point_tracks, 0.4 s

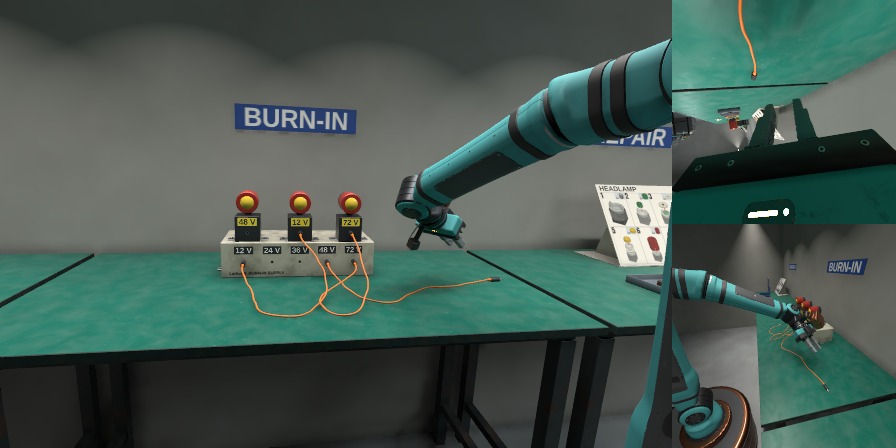R 324 49 959, 61 49 62, -63 -17 76, 25. Camera 1132, 3 -98 -19
0: (434.5, 218.9, 0.885)
1: (461.3, 242.7, 0.942)
2: (446.7, 239.3, 0.976)

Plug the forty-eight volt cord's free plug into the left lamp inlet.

0: (458.5, 231.6, 0.945)
1: (492.8, 257.2, 0.960)
2: (482.2, 252.8, 1.003)
